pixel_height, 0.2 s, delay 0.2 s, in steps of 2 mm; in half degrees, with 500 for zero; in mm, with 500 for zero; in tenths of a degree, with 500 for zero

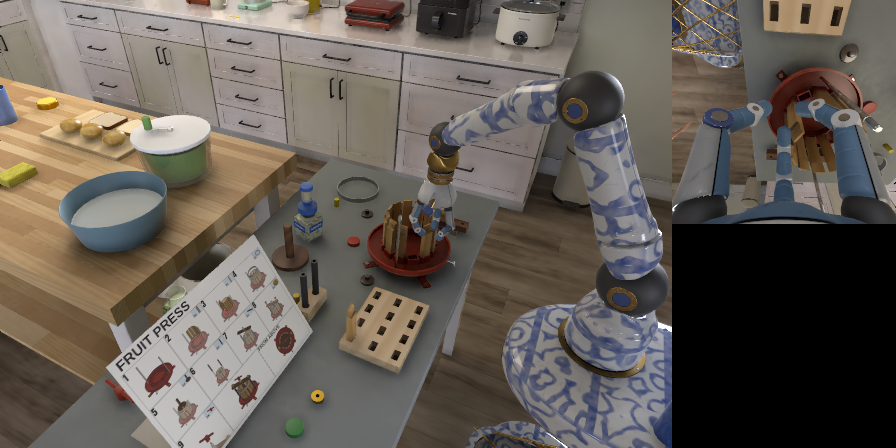R 233 740 937, -1 100 -3, -59 2 81, 31, tips 0 -24 146, 20 12 146, -20 12 146. Base. Camera 1703, -1 61 79, 100 1 0

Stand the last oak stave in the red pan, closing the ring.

R419258479501481500500t500500500i500500500m500500500 B500500500
